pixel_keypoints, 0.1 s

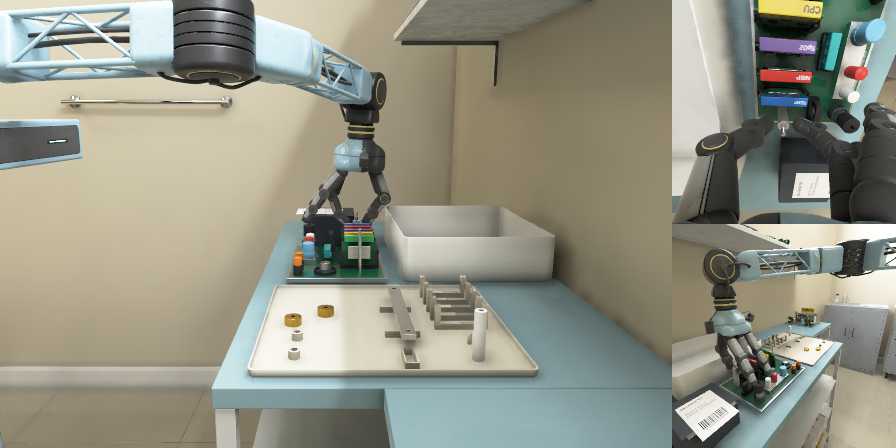R 45 -15 1252, -5 98 21, -100 -4 -2, 24, tips 0 -26 176, 30 109 169, 0 22 178, -30 109 169. Camera 321, 0 -98 -20

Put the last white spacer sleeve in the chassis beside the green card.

R522399497530480497507479497t500499500i500513490m500501500r500513490
